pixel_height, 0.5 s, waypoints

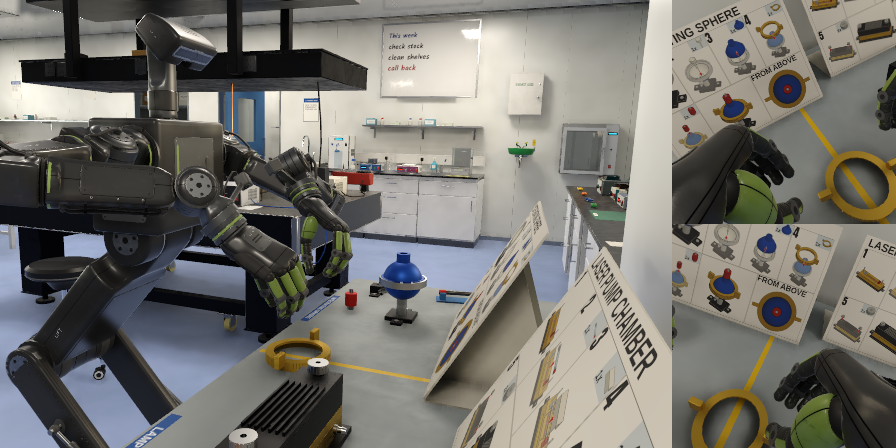R -79 259 830, 15 94 31, 92 -1 -40, 22, tips 15 28 125, 21 65 125, 4 65 125, -12 66 122, -28 68 110. L -25 241 978, -13 95 -27, -92 -1 40, 21, tips 15 -29 124, 21 -65 125, 4 -65 125, -13 -66 121, -28 -68 109. Base. Camera 379, 0 16 99, 100 -2 0

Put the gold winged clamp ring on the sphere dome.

R277326078504502499500t500500499i500499500m500500500r500500500l500500500 L312305077492503503501t500500500i500499500m500500499r500500500l500500500 B500501500
